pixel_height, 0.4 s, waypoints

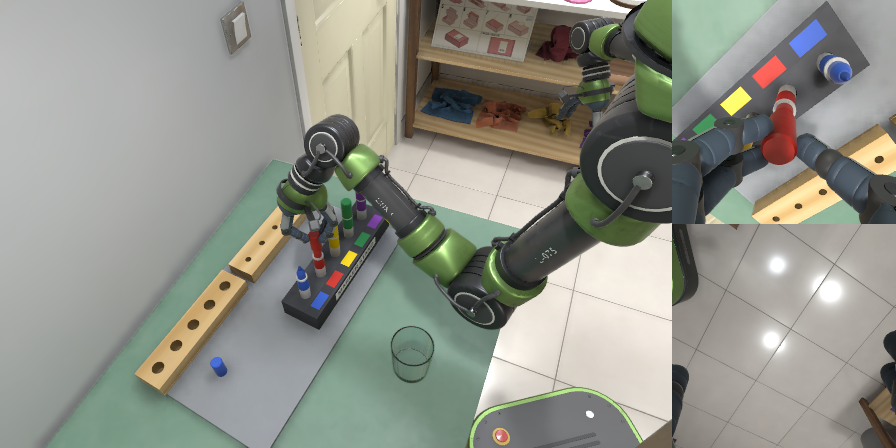R 564 853 1002, 0 100 0, -21 0 98, 126, tips 0 -75 146, 12 74 147, -12 74 147. L -103 746 610, 5 100 3, -97 6 -23, 14, tips 0 15 145, 12 -16 147, -12 -16 147. Base. Camera 935, -6 76 65, 100 8 0

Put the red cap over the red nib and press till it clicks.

R578129082 L313241166500500500508t500505500i500495500m500495500 B500500500
